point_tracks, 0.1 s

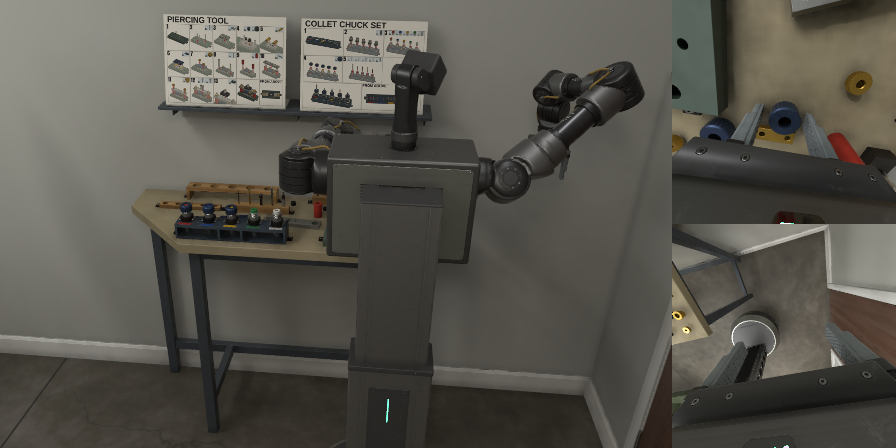R 640 -155 1924, -1 89 46, 100 6 -8, 110. L 174 -2 2209, -1 88 47, 11 -46 88, 55. Base. Camera 1032, 1 -89 -46
0: (547.4, 136.4, 1.869)
1: (519.4, 172.1, 1.929)
2: (562.1, 174.2, 1.919)
10: (385.3, 191.8, 2.153)
11: (384.0, 217.5, 2.242)
12: (383.2, 227.3, 2.176)
base: (0.000, 0.000, 0.000)

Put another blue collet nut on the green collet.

10: (385.2, 191.6, 2.153)
11: (383.7, 219.8, 2.225)
12: (383.3, 224.3, 2.194)
